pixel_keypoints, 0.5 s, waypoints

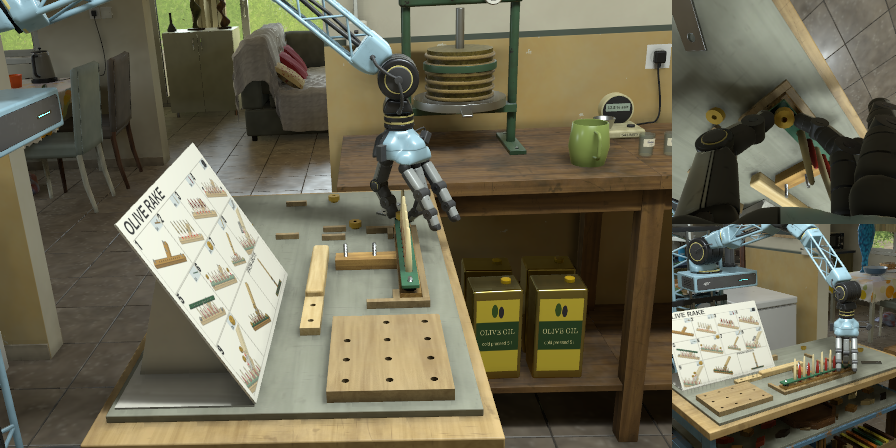R 136 -28 1501, 6 94 34, 72 20 -67, 24, tips 0 -24 175, 30 111 168, 0 23 177, -30 108 169. Base. Camera 565, -5 -94 -34

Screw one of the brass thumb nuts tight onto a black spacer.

R562396500552480489575477511t500499500i500500500m500501500r500501499
